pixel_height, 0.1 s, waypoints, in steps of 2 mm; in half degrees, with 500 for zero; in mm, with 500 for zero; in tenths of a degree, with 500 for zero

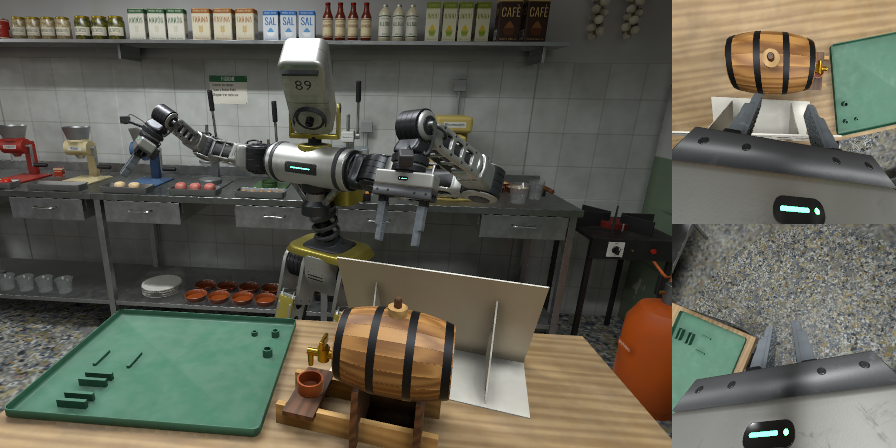R -640 237 1289, -55 78 -29, -46 0 89, 23. L 117 251 747, -15 94 -29, -88 0 48, 60. Base. Camera 1403, 0 29 96, 100 -2 0

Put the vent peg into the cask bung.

R124171583 L394226581502499501500 B500500500
